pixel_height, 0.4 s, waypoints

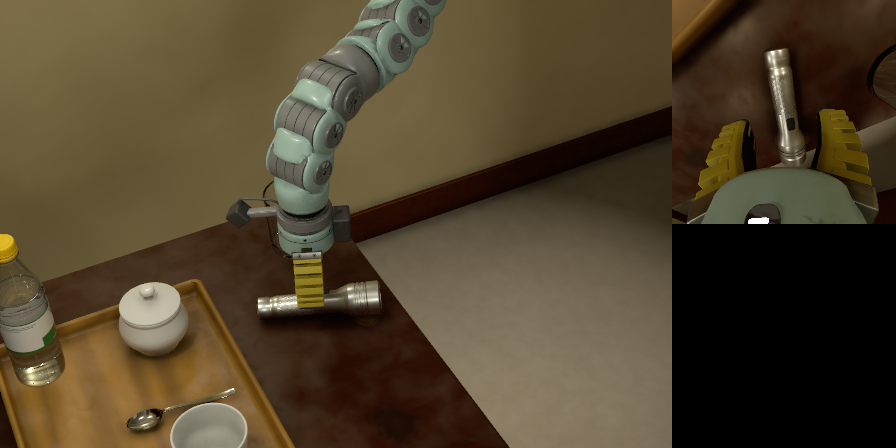R -84 981 1077, 0 100 -1, -3 1 100, 61. Camera 1046, -3 64 77, 100 5 0

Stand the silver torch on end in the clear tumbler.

R309289044500500500499
